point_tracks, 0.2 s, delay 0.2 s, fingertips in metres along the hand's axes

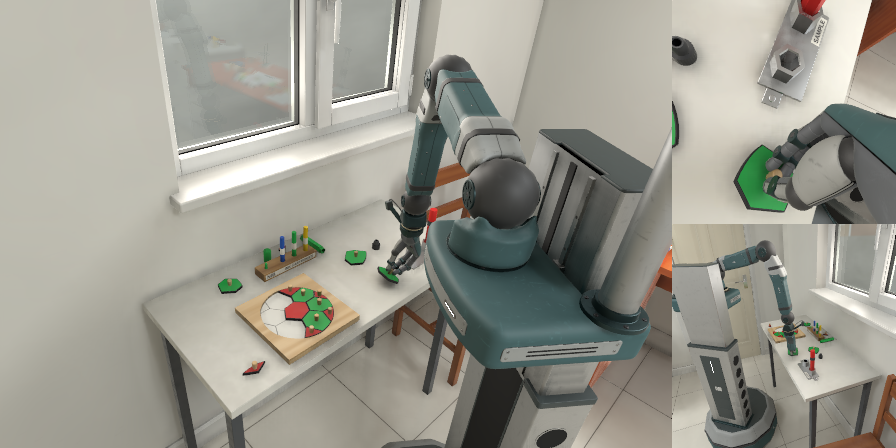R 166 131 1356, -59 77 24, 71 37 59, 5, tips 15 36 124, 24 55 126, 7 57 125. Base. Camera 859, 4 -85 -52
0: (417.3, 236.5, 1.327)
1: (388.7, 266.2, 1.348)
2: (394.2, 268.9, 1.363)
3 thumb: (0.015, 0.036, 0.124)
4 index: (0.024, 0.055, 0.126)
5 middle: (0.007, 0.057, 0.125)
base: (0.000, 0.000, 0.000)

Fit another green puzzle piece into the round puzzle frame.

0: (416.4, 242.1, 1.332)
1: (387.6, 270.8, 1.358)
2: (392.2, 273.3, 1.368)
3 thumb: (0.015, 0.039, 0.123)
4 index: (0.023, 0.053, 0.125)
5 middle: (0.007, 0.054, 0.124)
